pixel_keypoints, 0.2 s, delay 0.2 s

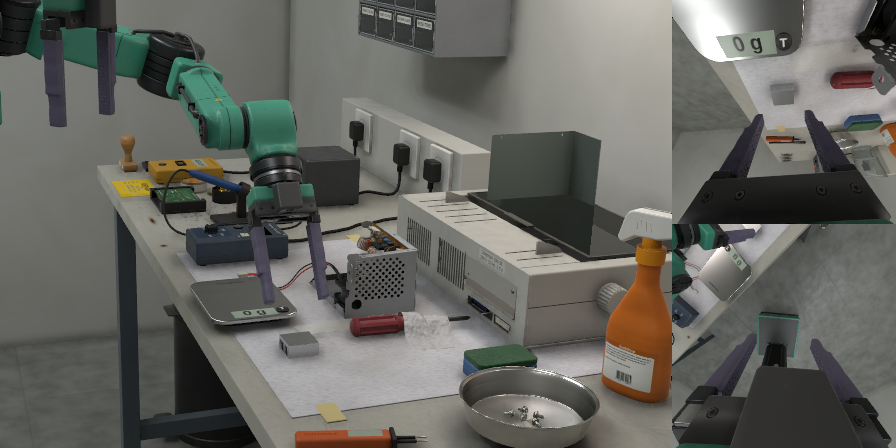R -297 -134 1207, -3 96 29, -41 25 -88, 80. L -51 86 1301, 17 95 -28, 94 -6 35, 60. Camera 1327, 3 -96 -28

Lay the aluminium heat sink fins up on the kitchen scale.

R244174500274320500221339500 L445484500489612500430622500
